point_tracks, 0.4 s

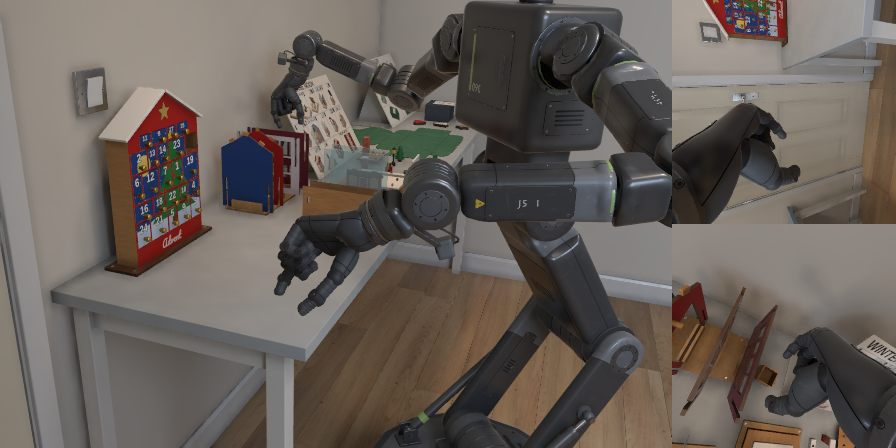R -132 -291 1850, 19 96 21, -82 4 57, 40, tips 15 9 124, 15 85 126, 6 43 74, -10 40 66, -21 39 59. L -54 93 842, -60 79 -13, 57 31 -76, 28, tips 15 -17 124, 15 -76 125, 6 -44 74, -10 -40 66, -22 -39 59. Base. Camera 587, 3 -93 -35
0: (279.7, 78.5, 1.825)
1: (296.9, 119.4, 1.832)
2: (280.5, 122.2, 1.867)
3: (0.015, 0.009, 0.124)
4: (0.015, 0.085, 0.126)
5: (0.006, 0.043, 0.074)
6: (-0.010, 0.040, 0.066)
7: (-0.021, 0.039, 0.059)
10: (348.3, 221.4, 0.857)
11: (302.8, 301.8, 0.824)
12: (283.7, 287.3, 0.860)
13: (0.015, -0.017, 0.124)
14: (0.015, -0.076, 0.125)
15: (0.006, -0.044, 0.074)
16: (-0.010, -0.040, 0.066)
17: (-0.022, -0.039, 0.059)
base: (0.000, 0.000, 0.000)

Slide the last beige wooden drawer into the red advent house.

0: (283.9, 115.5, 1.892)
1: (300.3, 154.9, 1.900)
2: (284.4, 156.7, 1.935)
6: (-0.010, 0.040, 0.065)
10: (348.0, 221.5, 0.857)
11: (302.7, 302.0, 0.823)
12: (283.5, 287.5, 0.860)
13: (0.015, -0.016, 0.124)
17: (-0.021, -0.039, 0.059)
